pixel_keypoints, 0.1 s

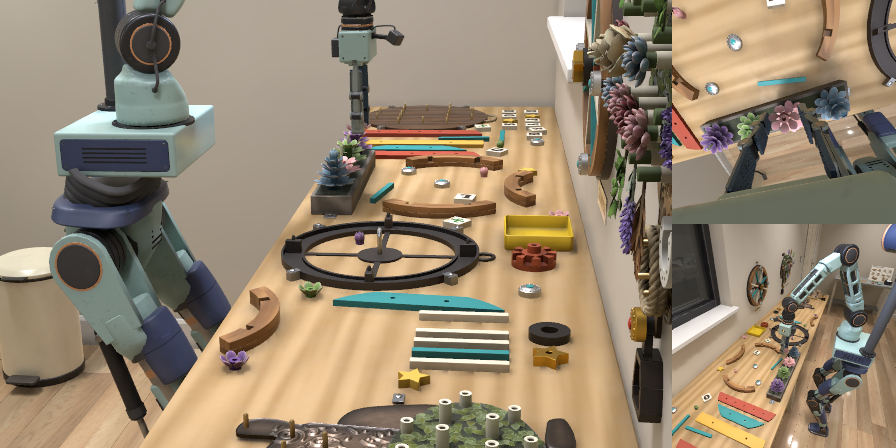R 49 -209 2122, 4 96 29, -19 29 -94, 49. Base. Camera 1368, -3 -96 -29

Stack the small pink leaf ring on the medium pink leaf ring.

R519255498523339497518348499
